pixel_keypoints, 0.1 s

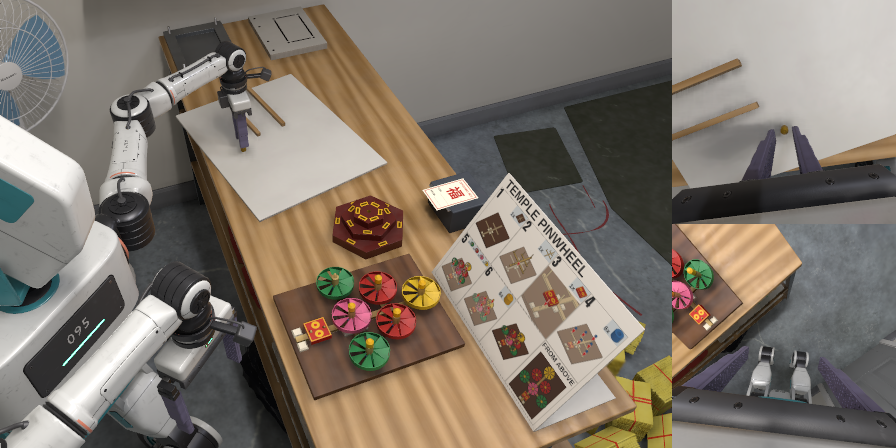R -202 265 1023, 1 69 73, -44 65 -62, 128. L -259 -235 1755, 0 69 73, 36 68 -64, 31. Base. Camera 1160, 0 -69 -73

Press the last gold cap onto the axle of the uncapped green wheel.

R363683500 L402324505409385505404369505 B500500500
